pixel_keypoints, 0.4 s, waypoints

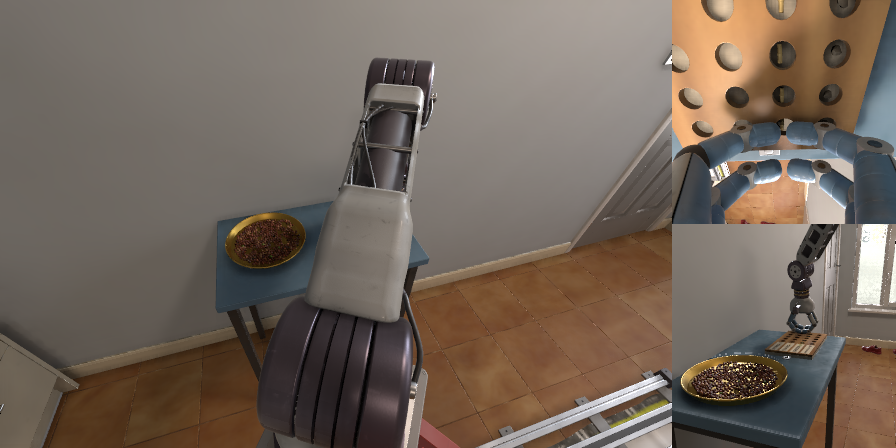R 215 -3 1036, 19 69 70, -28 -64 72, 4, tips 18 -10 130, 18 10 130, -18 10 131, -18 -10 131. Head -69 42. Camera 707, 0 -75 -67

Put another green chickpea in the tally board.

R515458462522502464517492471t500498501i500502500m500502500r500498500
